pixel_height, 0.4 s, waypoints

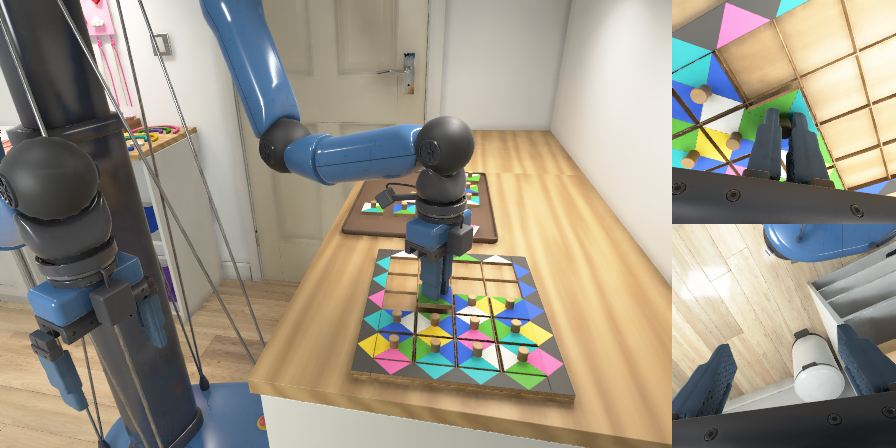R -266 346 373, 0 100 0, 49 0 87, 94. L 133 387 553, 0 100 1, 73 0 68, 12. Base. Camera 430, -2 44 90, 100 5 0

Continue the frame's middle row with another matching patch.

R117362084 L435288040500500500494 B500500500
